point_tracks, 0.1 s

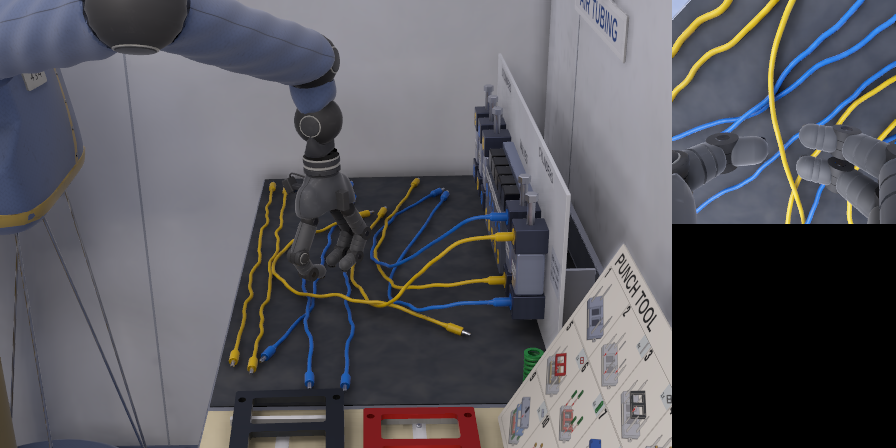R -10 80 1715, 7 92 37, 69 -31 66, 25, tips 0 -25 158, 15 22 159, -15 22 159. Base. Camera 821, -3 -92 -40
0: (323.9, 203.8, 1.670)
1: (319.6, 275.3, 1.700)
2: (338.0, 266.1, 1.730)
3: (0.000, -0.025, 0.158)
4: (0.015, 0.022, 0.159)
5: (-0.015, 0.022, 0.159)
base: (0.000, 0.000, 0.000)

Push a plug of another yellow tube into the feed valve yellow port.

0: (323.8, 206.4, 1.668)
1: (321.4, 278.2, 1.697)
2: (336.6, 268.0, 1.730)
4: (0.015, 0.021, 0.160)
5: (-0.015, 0.021, 0.160)
